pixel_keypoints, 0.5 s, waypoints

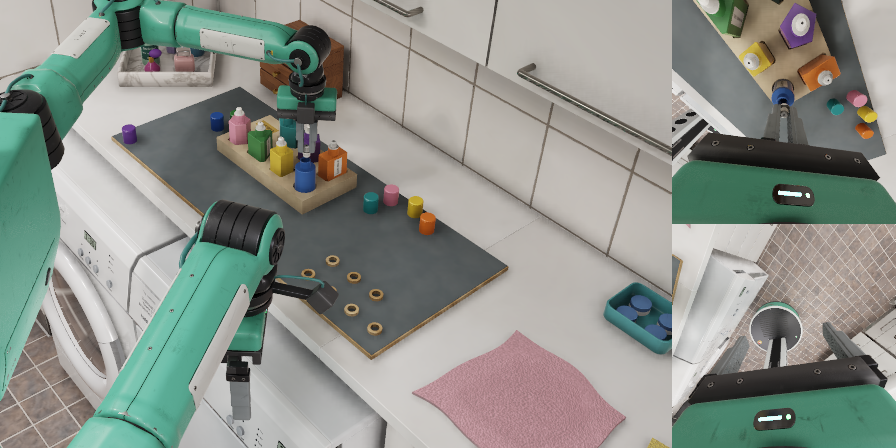R -107 176 1041, -3 78 63, -3 63 -78, 110. L -58 -155 1703, -3 78 63, 100 5 -1, 11. Base. Camera 1101, 3 -78 -63

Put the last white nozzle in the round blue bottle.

R408609500417658500405781500 L469317509475396508464395508 B500500500
